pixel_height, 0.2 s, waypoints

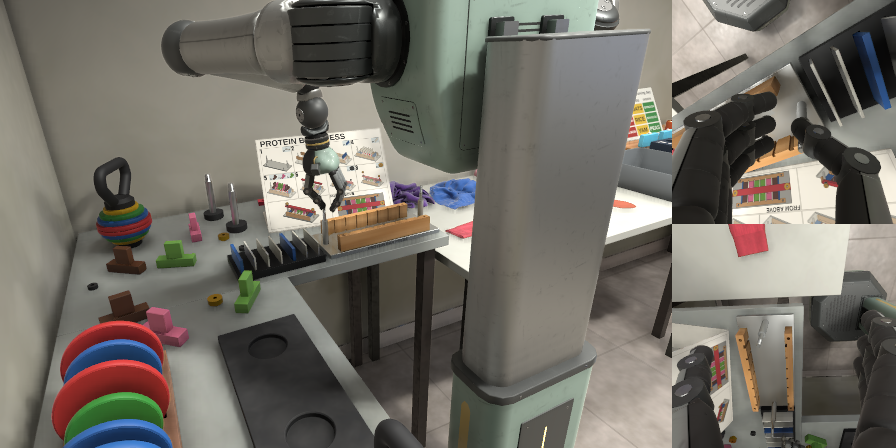R 320 287 1224, -1 100 0, 45 1 -89, 126, tips 0 -75 145, 23 74 147, 0 74 147, -23 74 147. L -39 396 1069, 11 99 1, -98 11 18, 13, tips 0 16 144, 23 -15 146, 0 -15 147, -23 -15 146. Base. Camera 548, -2 39 92, 100 4 0

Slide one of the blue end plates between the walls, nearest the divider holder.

R454140261i500500500 L314204151500482500503t500501501i500500501m500500501r500499501 B500500500
